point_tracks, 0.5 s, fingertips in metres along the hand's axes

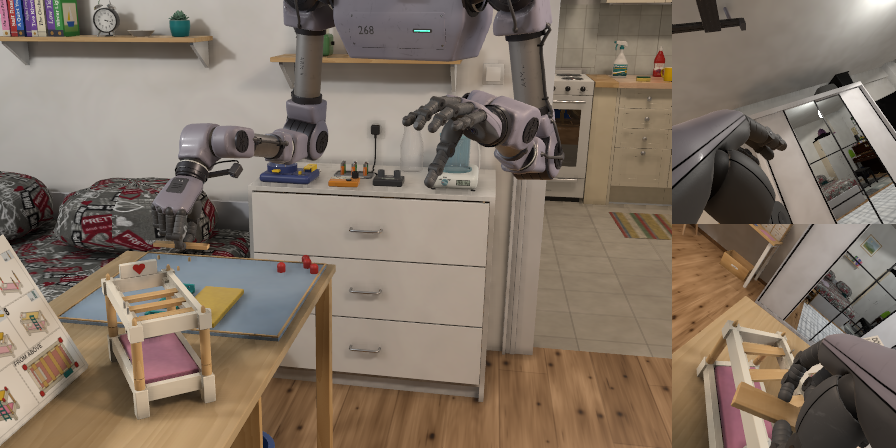R -295 47 1421, -7 98 21, -27 18 -94, 8, tips 15 30 108, 22 60 110, 5 45 64, -12 42 57, -27 39 53. L 126 -104 1061, -63 68 -38, 27 65 71, 96, tips 15 12 123, 26 -105 124, 5 -106 125, -16 -106 122, -40 -102 103. Base. Camera 679, 0 -96 -28
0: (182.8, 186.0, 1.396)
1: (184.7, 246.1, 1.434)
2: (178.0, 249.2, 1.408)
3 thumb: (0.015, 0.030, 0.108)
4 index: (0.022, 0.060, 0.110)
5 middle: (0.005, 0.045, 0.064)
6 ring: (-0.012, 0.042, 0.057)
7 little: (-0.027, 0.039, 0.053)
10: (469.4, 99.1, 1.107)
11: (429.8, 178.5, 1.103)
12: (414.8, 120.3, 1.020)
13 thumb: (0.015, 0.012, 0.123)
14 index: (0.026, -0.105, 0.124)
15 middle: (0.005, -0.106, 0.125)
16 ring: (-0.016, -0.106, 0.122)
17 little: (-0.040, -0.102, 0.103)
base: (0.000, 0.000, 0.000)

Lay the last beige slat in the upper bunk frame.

0: (160.9, 204.4, 1.383)
1: (159.1, 265.9, 1.411)
2: (157.5, 268.2, 1.391)
3 thumb: (0.016, 0.033, 0.108)
4 index: (0.022, 0.056, 0.108)
6 ring: (-0.011, 0.041, 0.058)
10: (469.5, 99.1, 1.107)
11: (430.0, 178.5, 1.103)
12: (414.9, 120.4, 1.020)
